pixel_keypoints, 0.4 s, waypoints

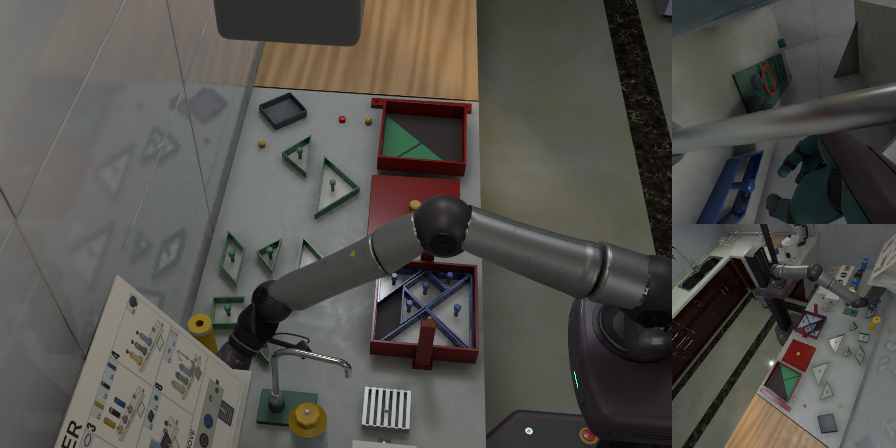R -239 333 1409, -60 54 59, -13 66 -74, 10, tips 15 29 124, 15 65 125, 6 43 74, -10 40 66, -22 39 60. Base. Camera 1363, 0 -65 -76

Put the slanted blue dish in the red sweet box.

R406734512374763512370787510t500500500i500500500m500500500r500500500l500500500 B500500500
